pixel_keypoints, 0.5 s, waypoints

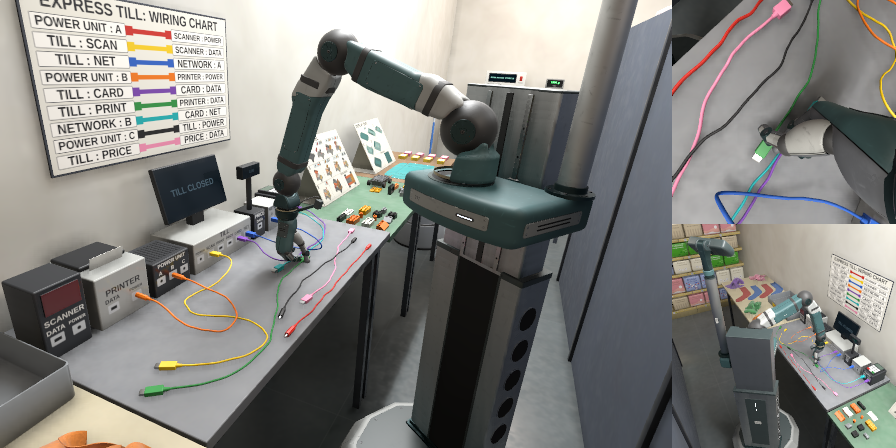R -114 97 1221, 26 57 78, -42 79 -44, 0, tips 54 53 114, 21 46 120, 5 37 70. Base. Camera 1343, 5 -93 -36

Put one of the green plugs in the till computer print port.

R449514508464543507461552507t501495499i500500500m500500500 B500500500
